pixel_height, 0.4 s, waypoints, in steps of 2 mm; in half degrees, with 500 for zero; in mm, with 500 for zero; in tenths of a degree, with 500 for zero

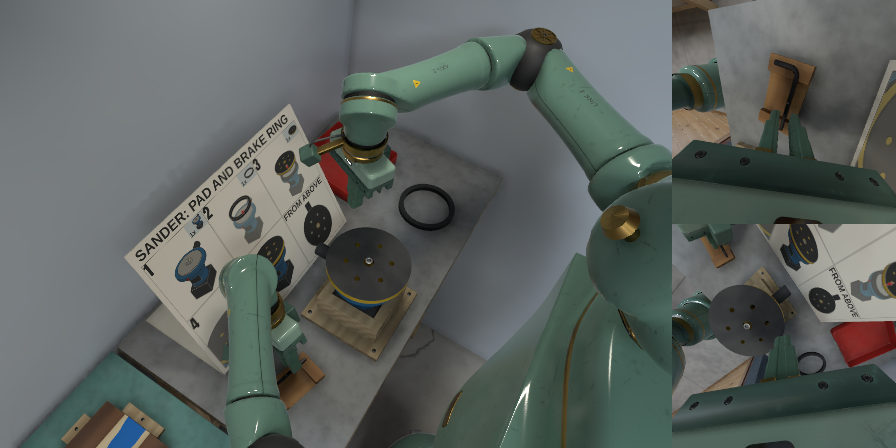R 71 675 547, 0 100 0, -54 0 84, 0. L -30 891 346, 32 91 -26, -65 41 64, 14. Base. Camera 1810, 5 81 59, 100 -6 0

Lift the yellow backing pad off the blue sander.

R354198568499500499501 L290342490523449500500 B500500500
